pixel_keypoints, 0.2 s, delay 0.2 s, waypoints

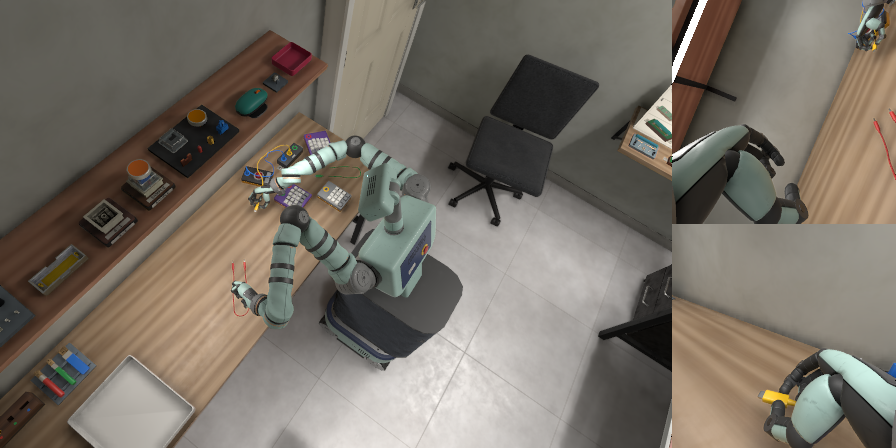R -325 -67 1686, -32 87 37, -93 -37 6, 3, tips 15 28 90, 16 49 92, 5 37 55. L -309 231 1304, -55 37 75, 58 81 2, 14, tips 14 -21 90, 14 -58 91, 5 -36 62. Base. Camera 1533, 12 -46 -88

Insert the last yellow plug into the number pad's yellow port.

R429418461422461462420460462t500505498i500495497m500500500 L417593500404612500400603500t500500500i500500500m500500500 B500499500
